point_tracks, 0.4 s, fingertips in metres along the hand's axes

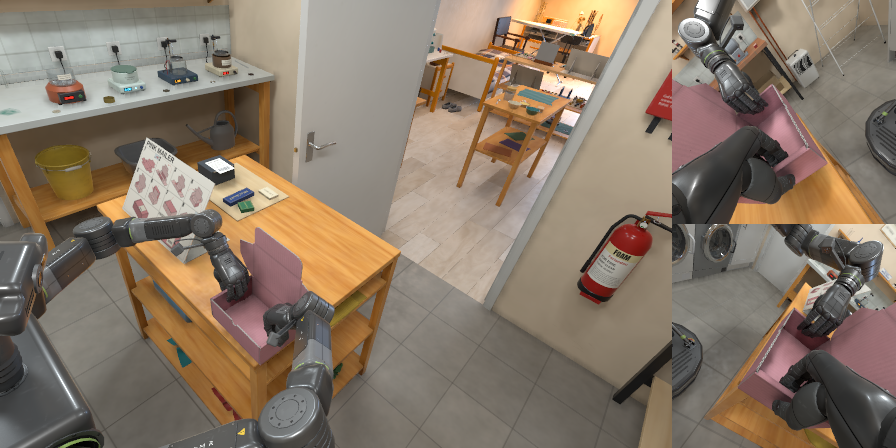R -157 304 1008, -11 79 60, -73 -48 49, 4, tips 15 34 124, 20 54 125, 4 54 125, -13 54 122, -27 54 109. L -311 207 1107, -11 79 61, -73 -48 49, 5, tips 15 -37 124, 21 -56 125, 4 -57 125, -13 -56 121, -27 -56 110. Base. Camera 1807, 11 -79 -60
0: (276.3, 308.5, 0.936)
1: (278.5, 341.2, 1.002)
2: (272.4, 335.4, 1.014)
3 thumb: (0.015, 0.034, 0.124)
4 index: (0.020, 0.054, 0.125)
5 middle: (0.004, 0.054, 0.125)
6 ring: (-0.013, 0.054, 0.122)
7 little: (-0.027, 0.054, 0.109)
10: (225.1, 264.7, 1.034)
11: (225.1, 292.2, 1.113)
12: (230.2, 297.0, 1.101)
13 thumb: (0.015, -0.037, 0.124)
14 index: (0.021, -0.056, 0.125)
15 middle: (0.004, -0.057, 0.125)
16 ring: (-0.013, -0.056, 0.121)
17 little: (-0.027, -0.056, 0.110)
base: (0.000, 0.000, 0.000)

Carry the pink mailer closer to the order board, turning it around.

0: (274.7, 308.0, 0.935)
1: (276.6, 340.2, 1.002)
2: (271.6, 335.5, 1.012)
3 thumb: (0.017, 0.055, 0.117)
4 index: (0.020, 0.045, 0.121)
5 middle: (0.004, 0.047, 0.122)
6 ring: (-0.012, 0.051, 0.121)
7 little: (-0.026, 0.053, 0.109)
10: (223.7, 264.3, 1.034)
11: (224.4, 292.3, 1.111)
12: (228.6, 296.2, 1.102)
13 thumb: (0.017, -0.057, 0.116)
14 index: (0.020, -0.047, 0.122)
15 middle: (0.005, -0.053, 0.123)
16 ring: (-0.012, -0.053, 0.120)
17 little: (-0.026, -0.053, 0.109)
base: (0.012, -0.011, 0.001)
